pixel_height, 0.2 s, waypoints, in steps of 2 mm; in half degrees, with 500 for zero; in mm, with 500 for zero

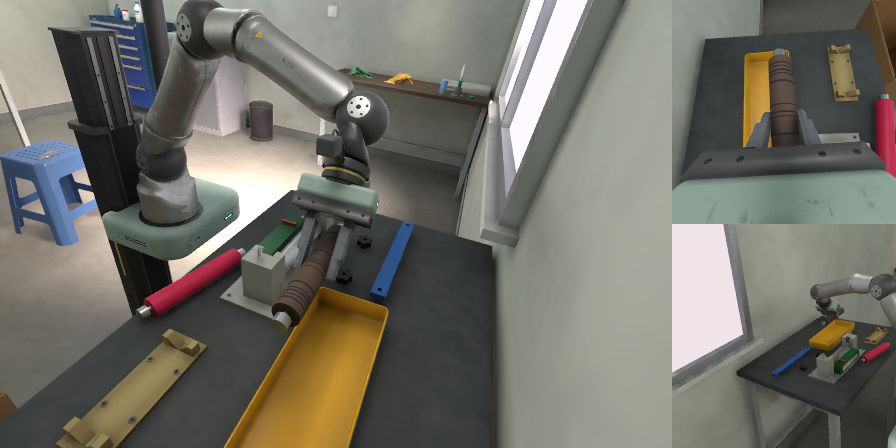R 2 303 367, -22 77 -60, -94 -1 34, 37. Camera 1270, 5 53 85, 100 -10 0

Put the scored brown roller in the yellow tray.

R321297473499505499490
